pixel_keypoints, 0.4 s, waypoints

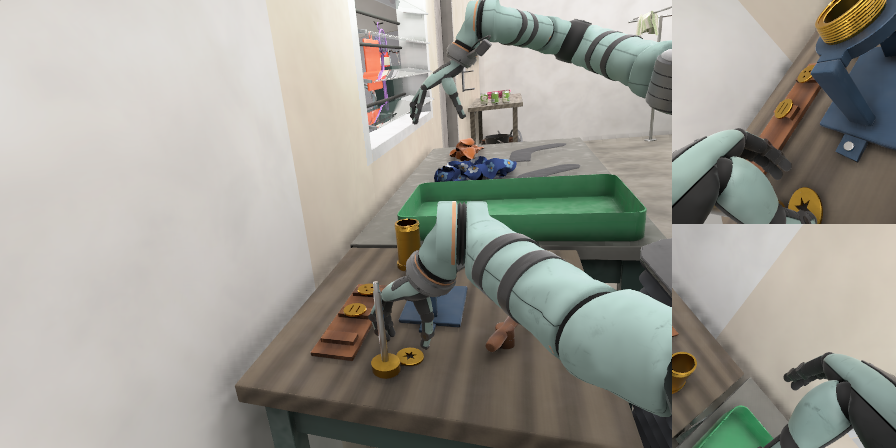R 222 -233 925, 14 94 31, -95 4 32, 81, tips 13 -10 103, 18 89 104, 3 90 105. L 103 165 624, 14 94 31, 79 9 -61, 45, tips 13 -11 104, 18 -68 105, 3 -69 105. Camera 391, -14 -94 -31

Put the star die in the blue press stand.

R597252500624335500577343500 L565557486593681482552660494t500501500i500499500m500500500
